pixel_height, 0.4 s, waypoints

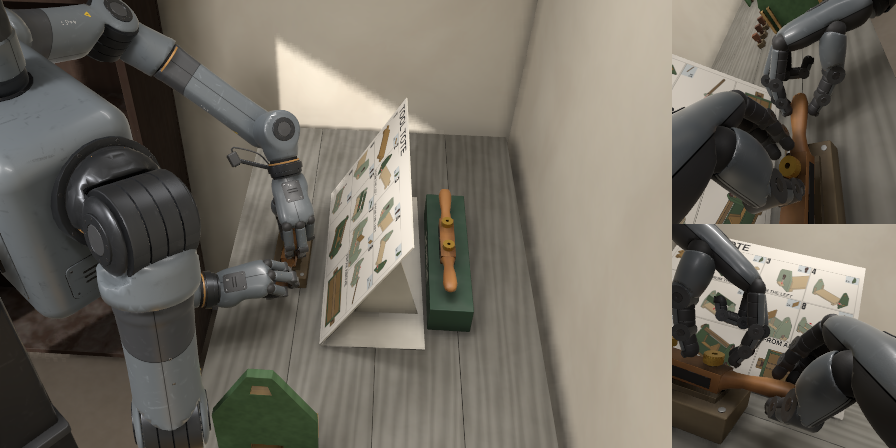R -101 998 895, 53 72 45, 83 -55 -8, 21, tips 17 28 124, 25 63 125, 6 66 125, -13 41 65. L -87 981 979, -2 100 0, -37 -1 93, 31, tips 16 -23 124, 26 -70 125, 6 -70 124, -13 -40 67. Base. Camera 1063, 0 69 73, 100 0 0

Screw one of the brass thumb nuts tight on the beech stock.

R279281065500500500498t500502499i500500500m500499500r500500499 L289244083500400499499t500500500i500500500m500501500r500500500 B500500500
